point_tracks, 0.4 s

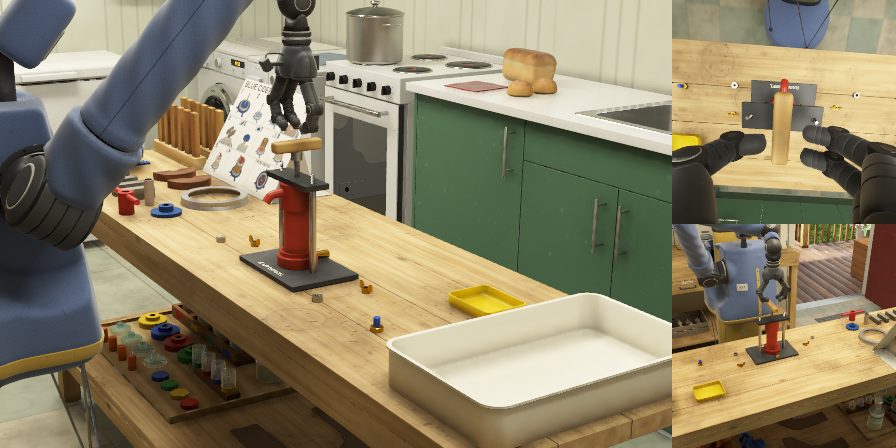R -81 -193 2192, -1 96 28, -53 -24 82, 40, tips 0 -32 158, 15 30 160, -15 31 160. Camera 742, 0 -96 -28
0: (295.7, 71.4, 2.158)
1: (303.2, 132.0, 2.167)
2: (288.8, 127.0, 2.216)
3: (0.000, -0.032, 0.158)
4: (0.015, 0.030, 0.160)
5: (-0.015, 0.031, 0.160)

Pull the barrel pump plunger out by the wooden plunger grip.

0: (295.0, 80.8, 2.160)
1: (302.8, 141.3, 2.170)
2: (288.4, 136.1, 2.219)
3: (0.000, -0.032, 0.159)
4: (0.015, 0.030, 0.161)
